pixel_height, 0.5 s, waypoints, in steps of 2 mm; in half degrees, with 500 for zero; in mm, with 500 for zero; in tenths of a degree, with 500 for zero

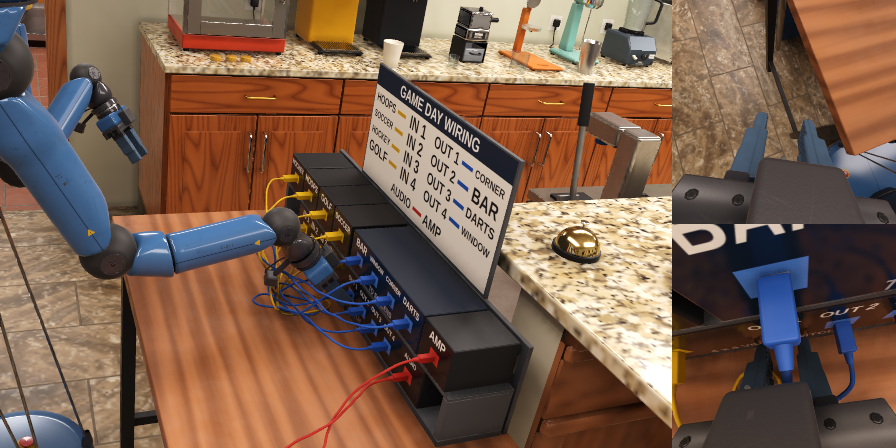R 120 807 1302, 62 75 24, 36 1 -93, 28. L -409 749 1764, 60 79 -7, -12 0 -99, 34. Base. Camera 1662, 6 44 89, 99 -14 0

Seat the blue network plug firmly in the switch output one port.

R332288435500500501499 L137154457 B500500500
